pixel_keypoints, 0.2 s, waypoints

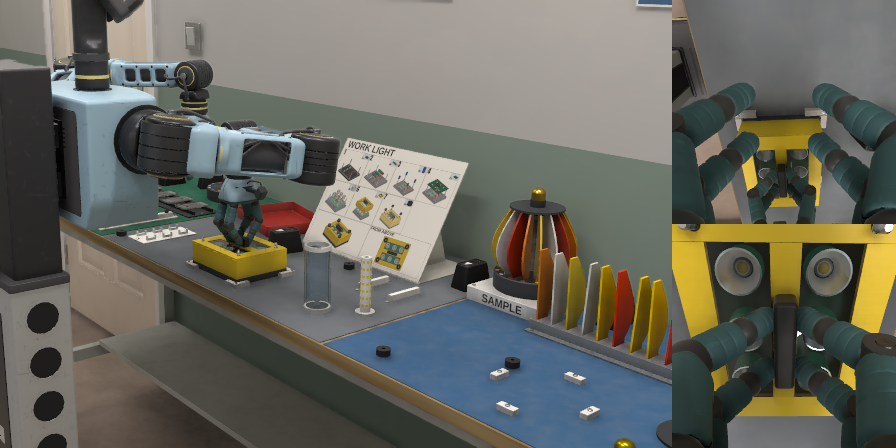R -210 29 1909, -3 97 25, -74 15 -65, 7, tips 19 -11 130, 19 13 131, -19 12 130, -19 -11 130. L -323 -121 2026, -2 97 26, 79 -14 59, 34, tips 19 25 131, 19 -25 131, -19 -25 131, -19 25 131. Base. Camera 604, 2 -97 -26

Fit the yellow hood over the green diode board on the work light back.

R403437500409517501397521499t500498500i500502500m500502500r500498500 L359343500371419501348422499t500500500i500500500m500500500r500500500 B500500500
